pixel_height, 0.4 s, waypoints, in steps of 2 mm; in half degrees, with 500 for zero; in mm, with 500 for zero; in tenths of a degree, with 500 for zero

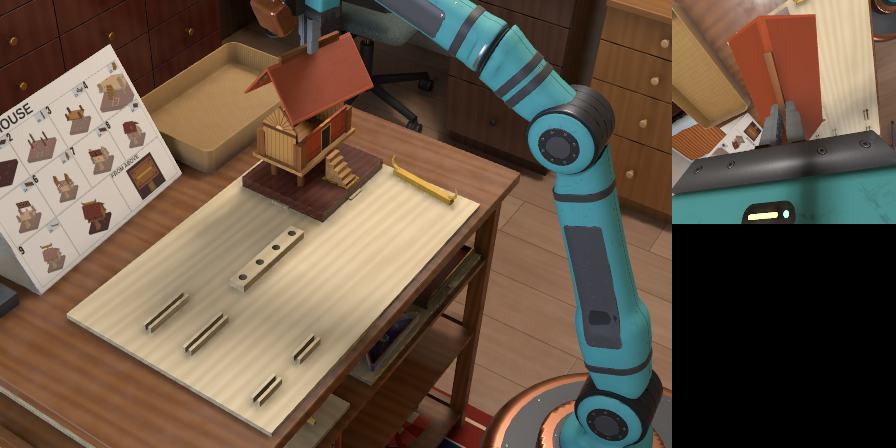R -28 909 1582, 0 100 0, 67 0 -74, 8. Base. Camera 2116, 1 64 76, 100 -2 0

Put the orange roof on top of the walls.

R305064566500473500493 B500500500
